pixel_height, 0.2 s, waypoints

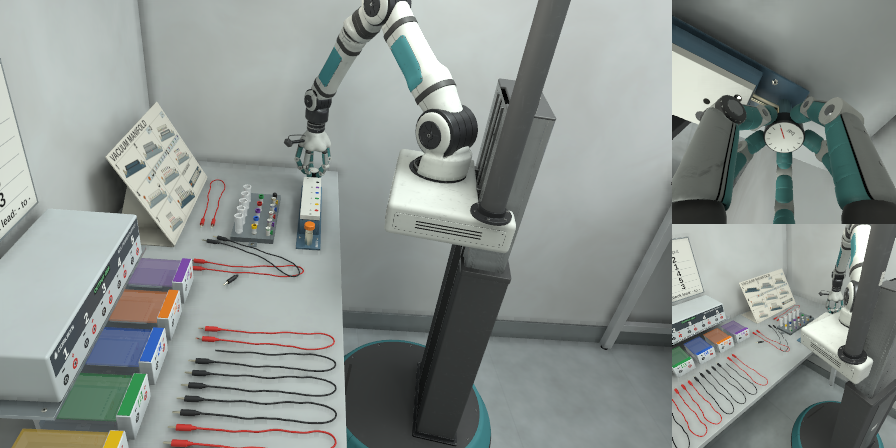R -10 765 1537, 0 100 0, 41 0 91, 37, tips 0 -25 146, 24 -8 146, 16 21 146, -15 22 146, -25 -8 146. Base. Camera 843, 5 53 84, 100 -9 0

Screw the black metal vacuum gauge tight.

R312170078500530500485t500510495i484506492m490487492r510486492l516505492 B500500500
